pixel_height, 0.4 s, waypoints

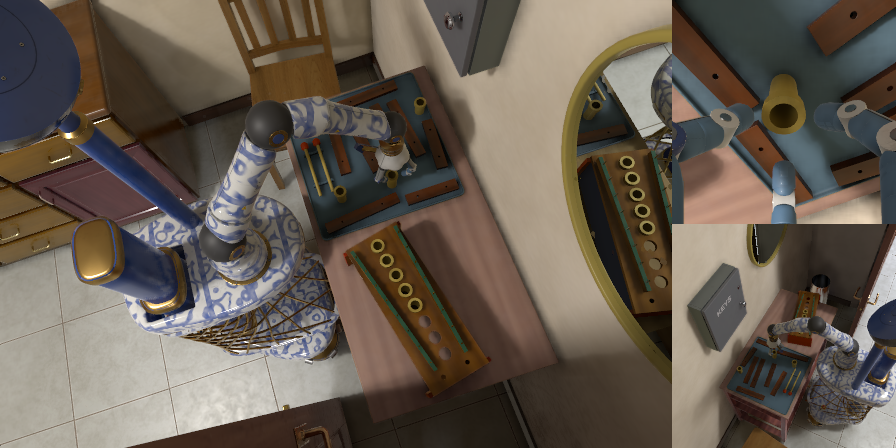R 18 1294 583, 1 100 0, 68 -1 73, 49, tips 0 -32 146, 28 16 146, -28 16 146. Base. Camera 1400, -11 94 31, 99 11 0

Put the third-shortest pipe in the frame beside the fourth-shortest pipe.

R392172087500500500501t500500500i501500500m500500500 B500500500
